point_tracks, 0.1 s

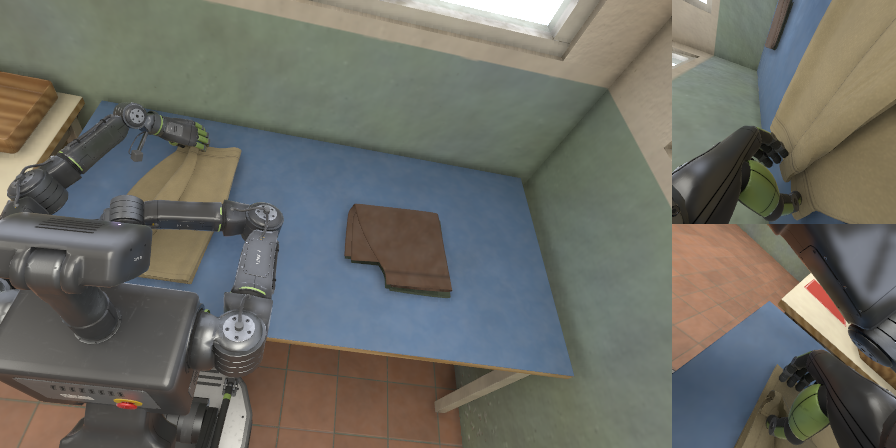R -586 86 993, -18 56 81, -98 -13 -13, 49, tips 15 15 124, 21 78 125, 4 79 126, -12 79 122, -28 81 109. L -449 -243 1252, -5 9 99, -99 -10 -4, 48, tips 15 -15 124, 21 -78 125, 4 -78 125, -12 -78 122, -28 -81 109. Base. Camera 983, 18 -56 -81
0: (82.9, 231.1, 0.896)
1: (113.5, 259.1, 0.997)
2: (84.2, 255.9, 0.988)
3: (0.015, 0.015, 0.124)
4: (0.021, 0.078, 0.125)
5: (0.004, 0.079, 0.126)
6: (-0.012, 0.079, 0.122)
7: (-0.028, 0.081, 0.109)
10: (178.5, 133.3, 1.132)
11: (180.6, 144.1, 1.250)
12: (202.6, 146.5, 1.253)
13: (0.015, -0.015, 0.124)
14: (0.021, -0.078, 0.125)
15: (0.004, -0.078, 0.125)
16: (-0.012, -0.078, 0.122)
17: (-0.028, -0.081, 0.109)
base: (0.000, 0.000, 0.000)

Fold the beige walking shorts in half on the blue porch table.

0: (81.7, 230.9, 0.896)
1: (112.4, 259.0, 0.997)
2: (83.2, 255.8, 0.988)
3: (0.015, 0.015, 0.125)
4: (0.021, 0.079, 0.126)
5: (0.004, 0.080, 0.125)
10: (178.1, 133.0, 1.132)
11: (179.6, 143.7, 1.249)
12: (201.7, 146.4, 1.253)
16: (-0.012, -0.079, 0.122)
